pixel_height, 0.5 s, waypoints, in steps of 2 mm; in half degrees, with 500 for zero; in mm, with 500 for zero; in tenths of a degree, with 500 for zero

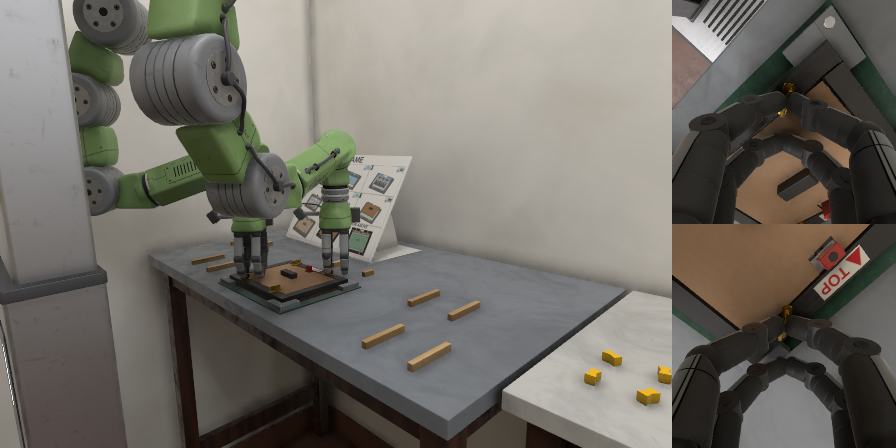R -6 281 922, -1 100 0, 5 0 100, 0, tips 19 -6 145, 18 7 147, -18 6 145, -18 -3 146. L -188 280 908, -1 100 -1, 5 1 100, 0, tips 18 8 146, 18 -6 146, -18 -5 145, -18 4 145. Base. Camera 1167, 0 19 98, 100 2 0

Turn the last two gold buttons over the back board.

R334266443500426500500t499524484i500461472m500464474r500537472 L251269443501426500500t501474483i500538472m500535475r500466475 B500500500
